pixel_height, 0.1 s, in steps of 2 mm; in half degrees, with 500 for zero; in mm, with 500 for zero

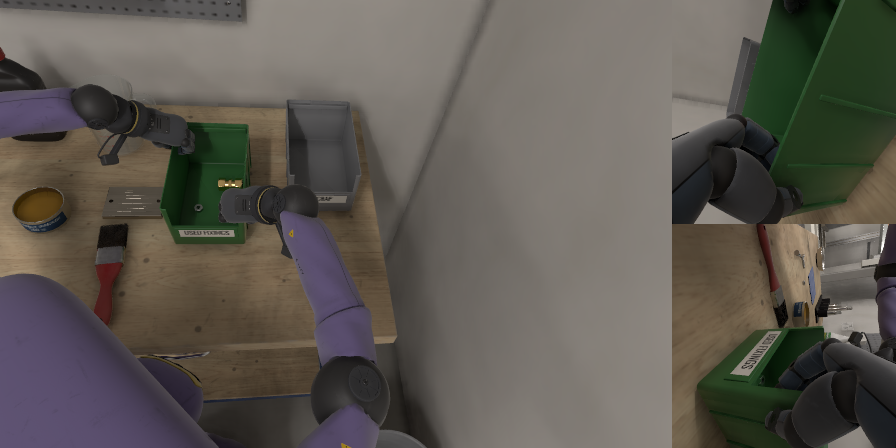R -110 669 492, -5 76 65, -100 0 -7, 0, tips 17 31 105, 26 43 106, 7 43 106. L -260 669 649, -5 86 50, -100 -1 -8, 0, tips 17 -30 105, 26 -43 106, 7 -43 106. Camera 1669, 9 81 58, 99 -11 0

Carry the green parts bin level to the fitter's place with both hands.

R240208502500500500500t502523490i500485491m500492496 L178144502500500500501t502477490i500516491m500509496
